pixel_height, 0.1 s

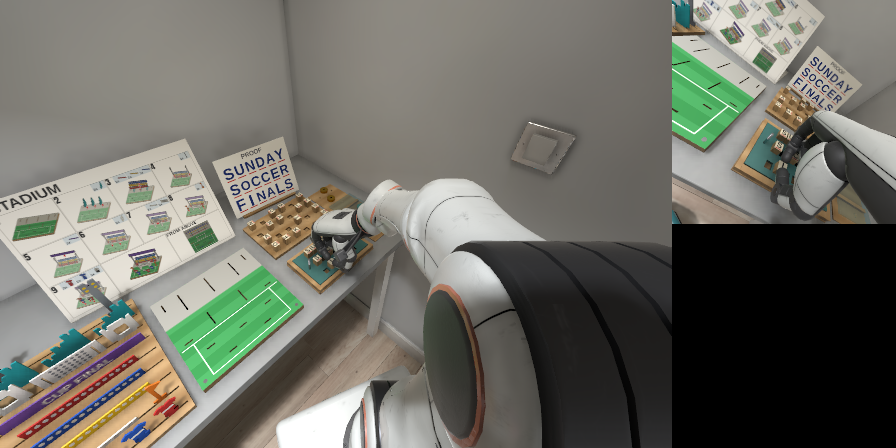R -9 606 479, 0 100 -1, -69 1 72, 2, tips 25 49 155, 26 82 157, 9 64 89, -14 61 80, -31 59 72. Camera 637, 0 70 72, 100 0 0

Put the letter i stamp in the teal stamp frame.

R332261030500500500501t500499500i500502500m500499500r500499500l501500500
